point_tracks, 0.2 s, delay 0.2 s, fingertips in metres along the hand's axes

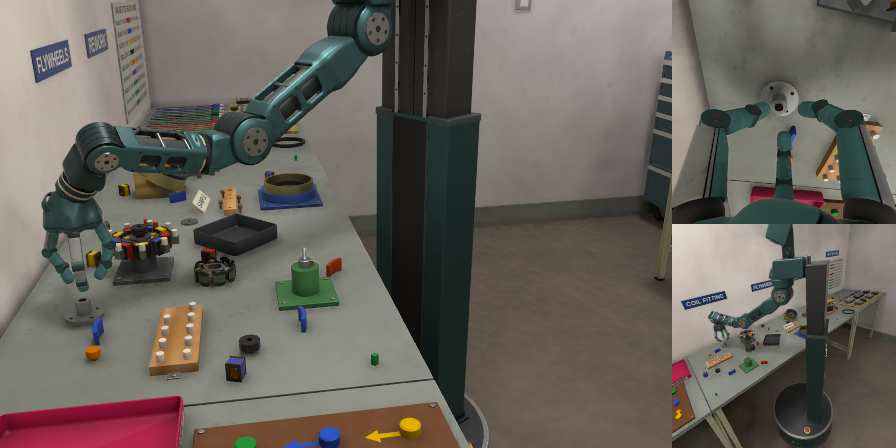R -441 92 1126, 2 94 34, 98 5 -20, 39, tips 0 -28 152, 24 14 153, -24 14 153. Base. Camera 1321, -2 -94 -34
0: (71.3, 210.6, 1.085)
1: (67.1, 274.6, 1.132)
2: (97.8, 276.8, 1.120)
3 thumb: (0.000, -0.028, 0.152)
4 index: (0.024, 0.014, 0.153)
5 middle: (-0.024, 0.014, 0.153)
base: (0.000, 0.000, 0.000)

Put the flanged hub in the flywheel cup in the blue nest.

0: (69.7, 231.4, 1.092)
1: (65.6, 294.1, 1.139)
2: (96.1, 296.5, 1.127)
4 index: (0.025, 0.014, 0.152)
5 middle: (-0.025, 0.014, 0.152)
